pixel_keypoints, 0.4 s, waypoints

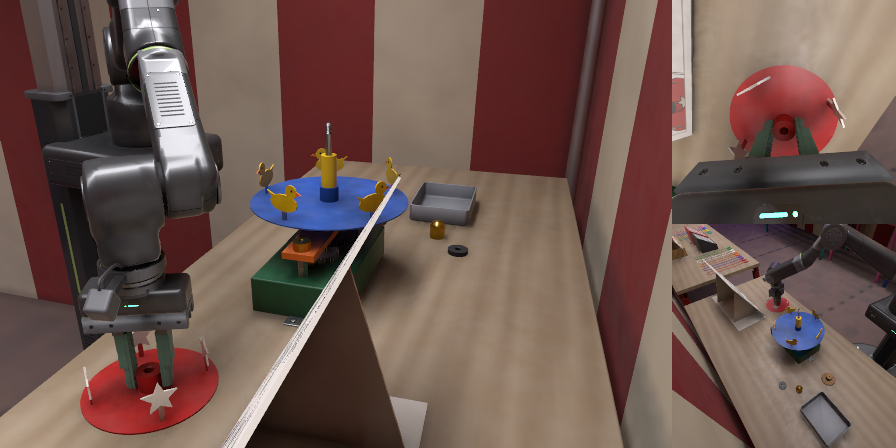R -218 176 655, 1 93 38, -100 4 -8, 29. Base. Camera 426, -1 -93 -38

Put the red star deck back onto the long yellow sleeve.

R299560489323698488305699492
